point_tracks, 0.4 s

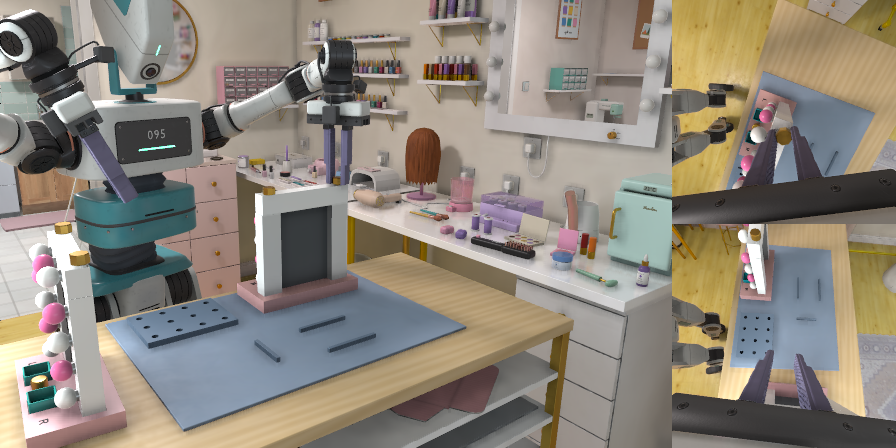R -339 -54 926, 37 81 45, 50 23 -84, 33. L 4 -100 1262, -1 96 27, 90 12 -42, 23. Base. Camera 503, 1 -96 -27
0: (81.7, 123.2, 0.872)
1: (120.9, 186.7, 0.948)
2: (127.2, 192.8, 0.903)
10: (337.2, 122.1, 1.230)
11: (345.7, 178.3, 1.253)
12: (327.9, 176.6, 1.271)
base: (0.000, 0.000, 0.000)

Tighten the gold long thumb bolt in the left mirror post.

0: (82.0, 122.9, 0.872)
1: (121.2, 186.5, 0.948)
2: (127.5, 192.5, 0.904)
10: (337.3, 122.1, 1.231)
11: (338.2, 178.2, 1.253)
12: (335.6, 176.5, 1.272)
